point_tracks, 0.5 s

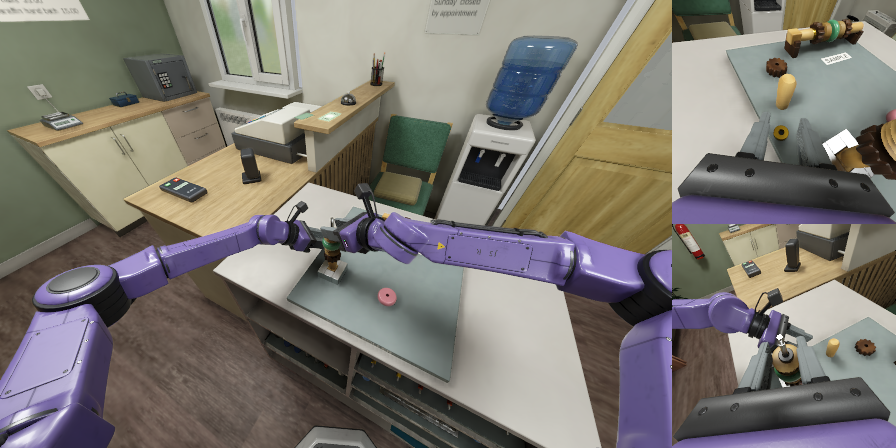R -8 10 570, -59 -7 80, 74 -46 50, 36. L -35 50 740, 73 17 66, 46 61 -65, 39. Base. Camera 607, 0 -73 -68
0: (365.3, 231.6, 0.473)
1: (323.4, 232.2, 0.556)
2: (340.0, 221.8, 0.584)
10: (292.8, 233.4, 0.661)
11: (328.2, 244.5, 0.721)
12: (320.5, 232.7, 0.760)
base: (0.000, 0.000, 0.000)

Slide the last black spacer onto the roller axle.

0: (377.3, 236.3, 0.458)
1: (333.0, 235.6, 0.542)
2: (350.0, 225.1, 0.569)
10: (292.8, 233.3, 0.661)
11: (328.2, 244.4, 0.721)
12: (320.5, 232.6, 0.760)
